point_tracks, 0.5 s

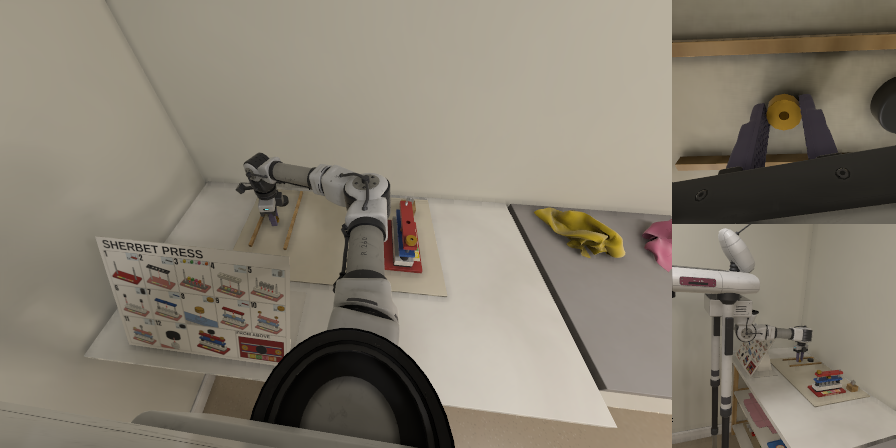R -221 -19 843, 0 65 76, -9 -76 64, 28. Base. Head 7 50. Camera 1460, 0 -64 -77
0: (266.1, 193.0, 0.751)
1: (273.1, 223.0, 0.827)
2: (274.2, 212.9, 0.858)
base: (0.000, 0.000, 0.000)
head: (0.122, 0.871)

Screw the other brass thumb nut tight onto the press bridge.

0: (284.0, 176.6, 0.695)
1: (290.4, 207.1, 0.780)
2: (289.5, 203.0, 0.793)
